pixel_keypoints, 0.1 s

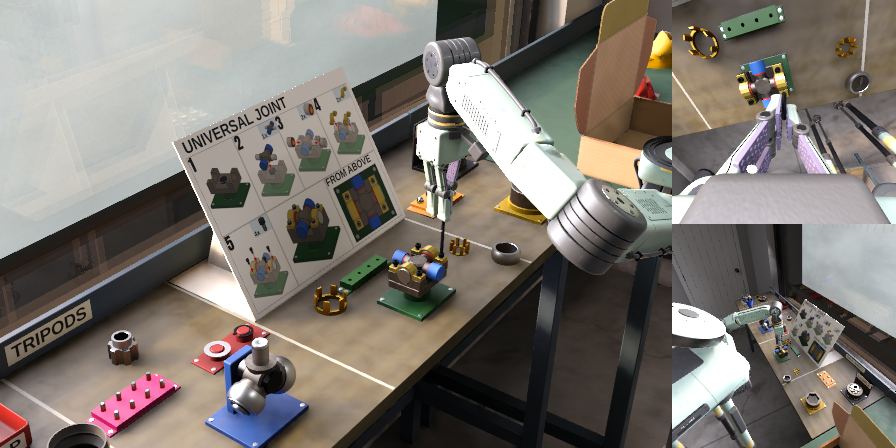R 173 -28 1503, 0 87 49, 78 -30 55, 4. Base. Camera 876, 0 -87 -49

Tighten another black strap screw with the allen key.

R610372500600474503612472497
